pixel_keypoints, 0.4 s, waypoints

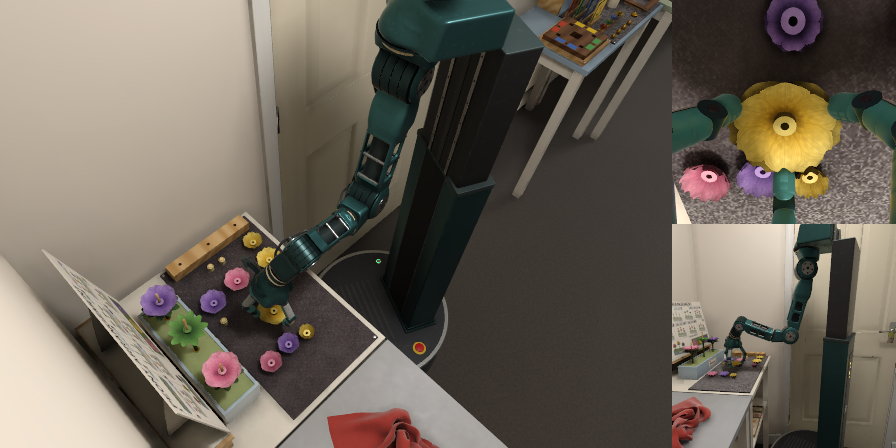R -153 210 1312, -5 58 81, 97 -18 18, 69, tips 0 -42 152, 38 22 152, -37 22 152. Base. Camera 1249, 5 -58 -81

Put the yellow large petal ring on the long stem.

R394572390384615401417610396t500507499i491494498m509495498
